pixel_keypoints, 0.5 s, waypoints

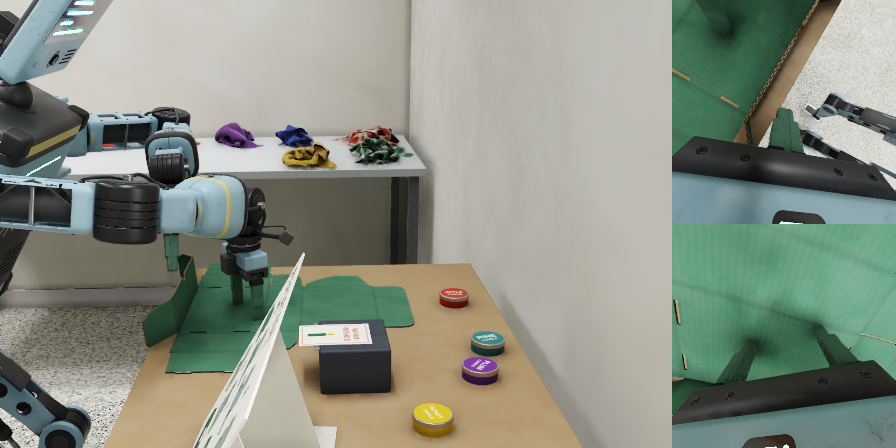R -175 162 1482, 2 96 28, 51 23 -83, 83. L -343 87 1575, 9 98 -19, -94 2 -35, 0. Base. Camera 582, -1 -96 -28

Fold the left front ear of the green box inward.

R408545503399617504422644501 L338481525336562523345563526 B500500500
